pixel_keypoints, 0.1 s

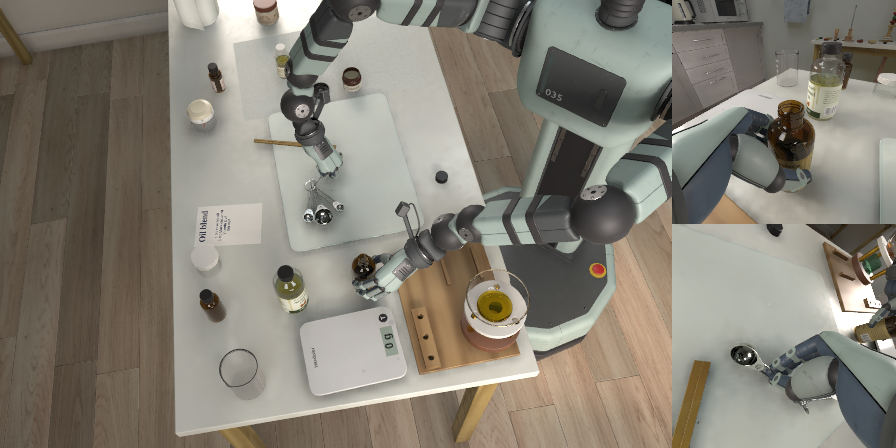R -22 -124 1444, -11 35 93, 69 70 -18, 0, tips 13 37 103, 21 41 105, 7 43 104, -9 36 47. L 57 100 1275, -60 9 79, 44 -79 43, 42, tips 12 -11 105, 18 -65 105, 3 -67 106, -11 -63 102. Base. Camera 1196, -7 -51 -86

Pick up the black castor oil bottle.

R495379492t504523488i494487493m497490495r500500500 L567564489531554488521582493t500484498i500507499m500505499r500502499 B500500500
